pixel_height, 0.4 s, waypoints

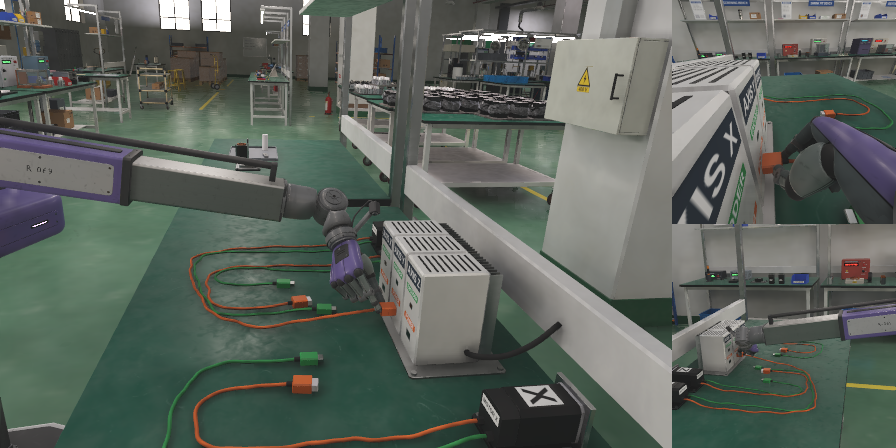R 101 449 860, 60 77 -20, -27 -3 -96, 0, tips 16 42 120, 14 71 123, 7 33 71, -8 29 64, -17 30 58. Base. Camera 499, 1 32 95, 100 -4 0

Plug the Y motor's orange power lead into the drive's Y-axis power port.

R376302048500498500500t500504499i503482497m500500500r500500499l501500500
